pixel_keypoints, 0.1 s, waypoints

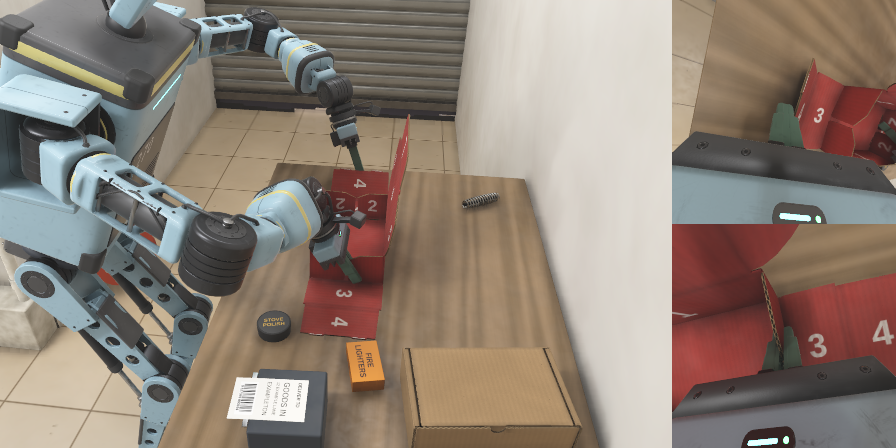R 40 107 1203, 49 74 45, -12 57 -81, 3. L 61 -141 1501, 31 93 20, -2 22 -98, 0. Base. Camera 799, 1 -82 -58

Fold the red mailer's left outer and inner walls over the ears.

R490521506520581503519588508 L511353495523423488523421493 B499500500
